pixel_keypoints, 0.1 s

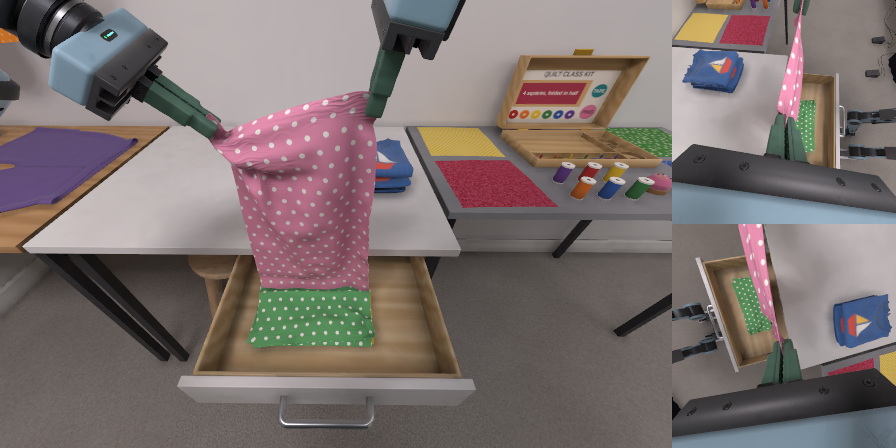R 47 -144 305, -18 58 80, 0 -81 59, 2. L -162 -126 322, 69 43 58, -2 81 -59, 2. Base. Head 0 42. Camera 1201, 0 -74 -67

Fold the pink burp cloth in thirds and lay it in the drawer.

R583140486539344494538332486 L250251493367373499372361491 B500500500
